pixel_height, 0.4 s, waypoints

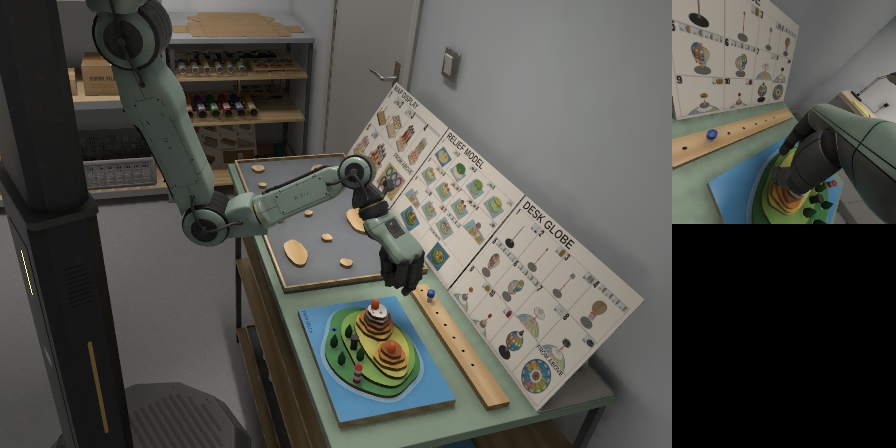R 200 778 997, 3 100 -5, 72 -5 -70, 11, tips 20 34 148, 21 77 150, 8 52 89, -14 48 80. Base. Camera 904, 5 54 84, 100 -8 0

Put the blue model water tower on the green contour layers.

R434280079501458500501t500499500i500499500m500500500r500500500 B500500500
